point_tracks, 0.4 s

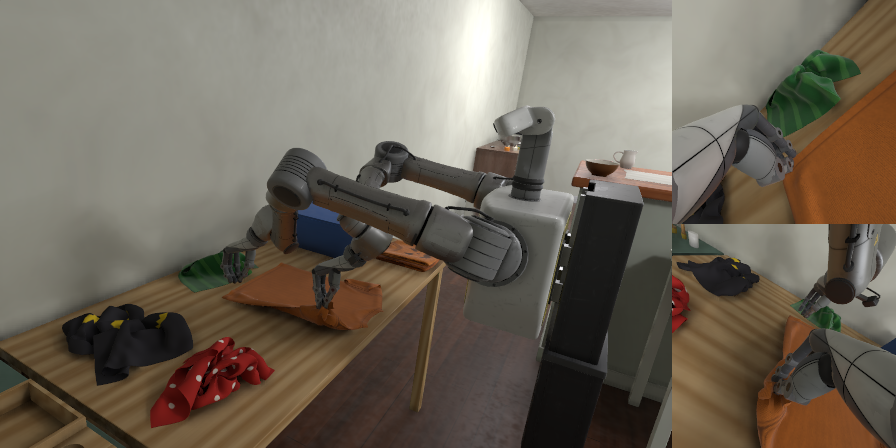R -36 213 1203, -15 97 18, -86 -21 46, 0, tips 17 43 134, 26 54 136, 2 52 135, -12 50 130. L -297 164 1356, -15 97 17, 86 21 -46, 0, tips 18 -45 131, 27 -57 137, 7 -53 135, -11 -56 132. Base. Camera 1426, 7 -95 -31
0: (328.2, 259.3, 1.182)
1: (324.8, 303.2, 1.199)
2: (318.5, 301.0, 1.208)
3: (0.017, 0.043, 0.134)
4: (0.026, 0.054, 0.136)
5: (0.002, 0.052, 0.135)
6: (-0.012, 0.050, 0.130)
10: (241.5, 238.8, 1.336)
11: (239.5, 278.0, 1.352)
12: (234.4, 276.3, 1.361)
13: (0.018, -0.045, 0.131)
14: (0.027, -0.057, 0.137)
15: (0.007, -0.053, 0.135)
16: (-0.011, -0.056, 0.132)
base: (0.000, 0.000, 0.000)

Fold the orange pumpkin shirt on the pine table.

0: (328.2, 259.4, 1.182)
1: (324.8, 303.3, 1.199)
2: (318.5, 301.1, 1.208)
3: (0.023, 0.086, 0.110)
4: (0.017, 0.028, 0.122)
5: (0.006, 0.042, 0.128)
6: (-0.012, 0.052, 0.131)
10: (240.5, 240.0, 1.323)
11: (246.4, 281.6, 1.331)
12: (227.9, 275.1, 1.365)
13: (0.013, -0.016, 0.133)
14: (0.026, -0.084, 0.137)
15: (0.007, -0.084, 0.136)
16: (-0.011, -0.083, 0.132)
